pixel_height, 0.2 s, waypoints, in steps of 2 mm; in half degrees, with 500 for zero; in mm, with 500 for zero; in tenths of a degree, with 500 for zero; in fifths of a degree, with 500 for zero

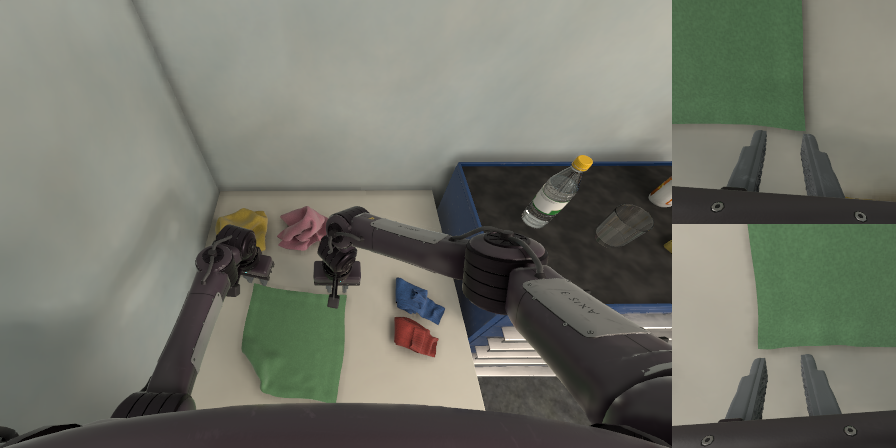R 3 785 348, 0 100 5, -100 0 1, 29. L -213 786 372, 1 100 5, -98 0 21, 30. Base. Head 0 54. Camera 1643, 0 82 58, 100 0 0

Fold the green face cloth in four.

R336289424499500500500 L258280423500499500500 B500501500 E502499
